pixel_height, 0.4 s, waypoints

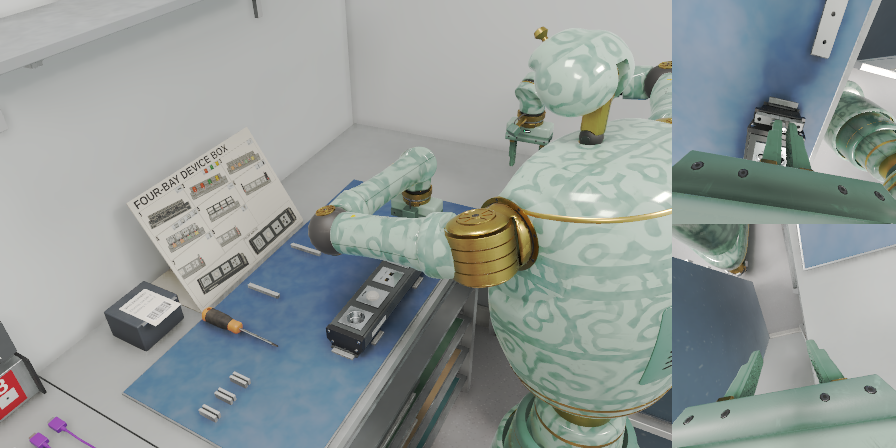R 455 785 1385, 1 100 0, -85 0 53, 61. L 130 829 1122, 0 100 1, 85 0 -52, 8. Base. Camera 904, -4 56 83, 100 8 0

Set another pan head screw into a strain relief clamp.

L416242068500500500492 B500500500
